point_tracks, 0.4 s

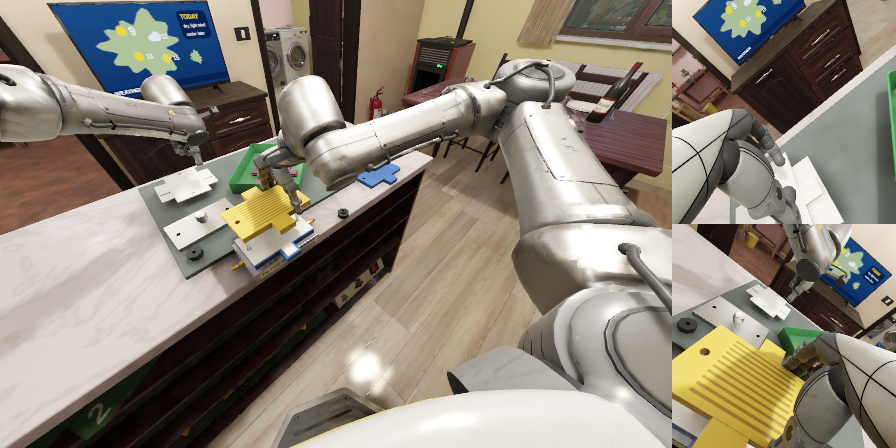R -122 -59 505, -1 69 73, -68 -54 50, 91, tips 10 -3 134, 25 104 136, 7 105 135, -11 105 131. L -436 -198 704, -4 70 71, 65 56 -51, 15, tips 16 -29 122, 18 -73 124, 7 -47 80, -11 -43 71. Base. Head -19 46. Camera 465, 0 -69 -72
0: (270.0, 147.0, 0.417)
1: (295.3, 209.2, 0.477)
2: (267.4, 185.6, 0.532)
3: (0.010, -0.003, 0.134)
4: (0.025, 0.104, 0.136)
5: (0.007, 0.105, 0.135)
6: (-0.011, 0.105, 0.131)
10: (178.8, 120.8, 0.618)
11: (198.3, 162.3, 0.695)
12: (194.5, 157.7, 0.713)
13: (0.016, -0.029, 0.122)
14: (0.018, -0.073, 0.124)
15: (0.007, -0.047, 0.080)
16: (-0.011, -0.043, 0.071)
base: (0.000, 0.000, 0.000)
head: (-0.325, 0.798)

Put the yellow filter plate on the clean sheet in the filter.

0: (269.9, 146.6, 0.417)
1: (293.2, 207.3, 0.480)
2: (268.9, 186.8, 0.528)
3: (0.012, 0.048, 0.128)
4: (0.024, 0.076, 0.137)
5: (0.006, 0.088, 0.135)
6: (-0.010, 0.096, 0.132)
10: (185.9, 135.5, 0.647)
11: (203.8, 173.6, 0.725)
12: (200.0, 168.9, 0.743)
head: (-0.324, 0.798)
